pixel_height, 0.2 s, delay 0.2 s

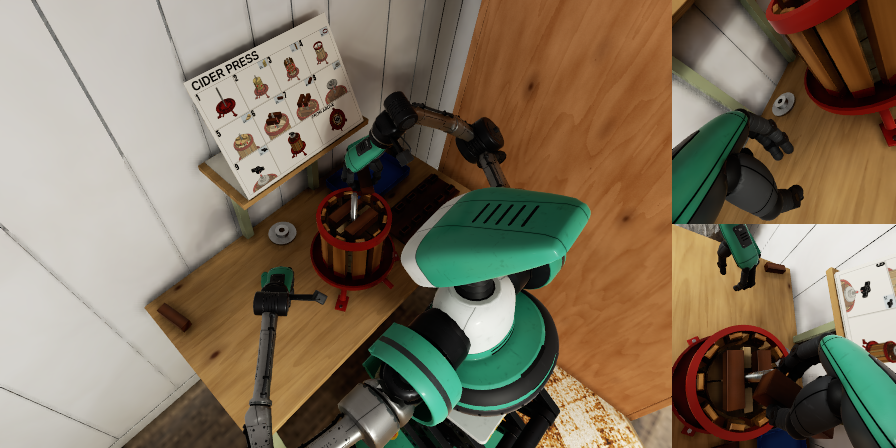R 65 766 705, 18 97 13, -97 20 -15, 27, tips 15 26 124, 23 69 125, 6 68 126, -10 42 56, -22 42 51. L -138 977 510, -1 100 8, 6 8 -99, 36, tips 14 -21 124, 24 -72 126, 6 -73 126, -10 -40 66, -22 -39 60. Base. Camera 1168, -1 80 60, 100 1 0

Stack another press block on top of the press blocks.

R351202395493464505485t501519495i499492498m499490497r500500500l500500500 L287292191500500500501t500501500i500500500m500500500r500500500l500500500 B500500500
